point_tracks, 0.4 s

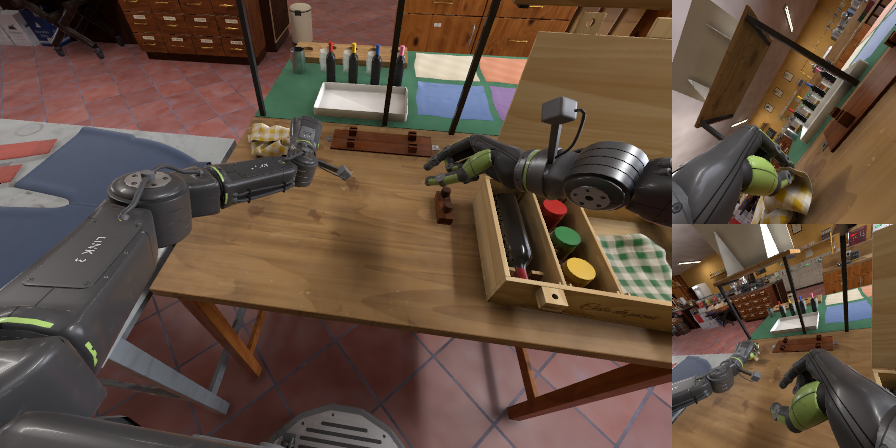R 168 -90 509, -81 28 52, 15 -76 64, 11, tips 15 28 124, 16 66 126, 6 43 74, -10 40 66, -22 39 60. L -76 -232 809, -20 -8 98, -24 97 3, 0, tips 14 -40 125, 21 -51 126, 6 -45 63, -10 -43 56, -22 -42 51. Base. Head 8 50. Camera 529, 0 -64 -77
0: (508.5, 142.2, 0.447)
1: (432.0, 177.2, 0.499)
2: (430.9, 165.6, 0.519)
3: (0.015, 0.028, 0.124)
4: (0.016, 0.066, 0.126)
5: (0.006, 0.043, 0.074)
6: (-0.010, 0.040, 0.066)
7: (-0.022, 0.039, 0.060)
10: (313.1, 128.9, 0.692)
11: (306.7, 142.5, 0.809)
12: (308.5, 135.4, 0.809)
13: (0.014, -0.040, 0.125)
14: (0.021, -0.051, 0.126)
15: (0.006, -0.045, 0.063)
16: (-0.010, -0.043, 0.056)
17: (-0.022, -0.042, 0.051)
base: (0.000, 0.000, 0.000)
head: (0.141, 0.873)

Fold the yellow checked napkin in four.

0: (508.4, 142.1, 0.447)
1: (431.9, 177.2, 0.499)
2: (430.8, 165.5, 0.519)
3: (0.015, 0.029, 0.125)
4: (0.016, 0.065, 0.125)
6: (-0.010, 0.041, 0.066)
7: (-0.021, 0.039, 0.059)
10: (310.3, 117.9, 0.664)
11: (306.0, 136.7, 0.782)
12: (307.6, 129.2, 0.783)
13: (0.017, -0.059, 0.118)
14: (0.019, -0.034, 0.118)
17: (-0.021, -0.042, 0.051)
head: (0.142, 0.873)
